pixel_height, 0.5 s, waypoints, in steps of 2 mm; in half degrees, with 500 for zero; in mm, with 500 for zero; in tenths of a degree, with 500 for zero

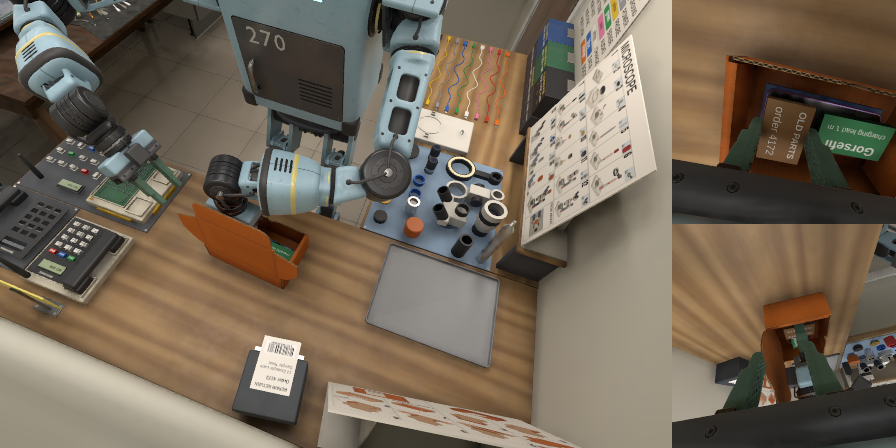R -329 643 476, 57 78 -26, 41 0 91, 43. L -181 755 440, 0 100 1, 91 1 -42, 46. Base. Camera 1612, 6 85 53, 100 -7 0

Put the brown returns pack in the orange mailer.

R167189485 L242237414500500501495 B500500500
